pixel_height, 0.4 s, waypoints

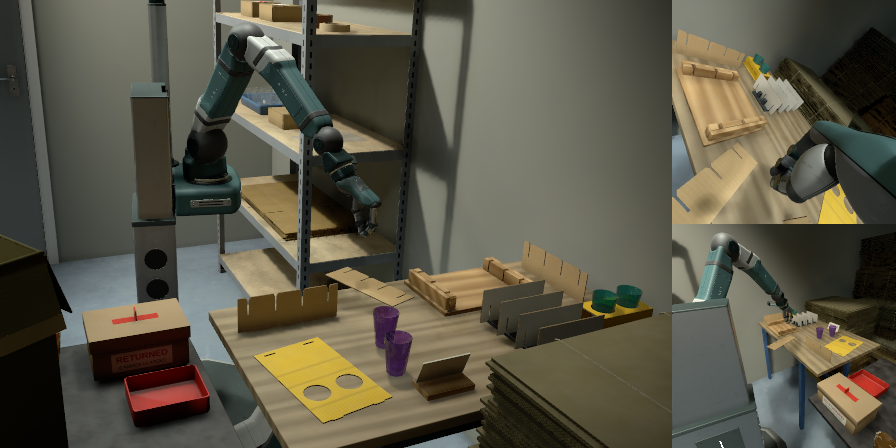R 95 587 1579, 2 100 1, 75 -1 -66, 0, tips 14 38 123, 21 48 125, 5 49 124. Base. Camera 760, 1 34 94, 100 -4 0

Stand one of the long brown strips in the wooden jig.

R375257103516536468541t500479501i500528501m499524500 B500500500
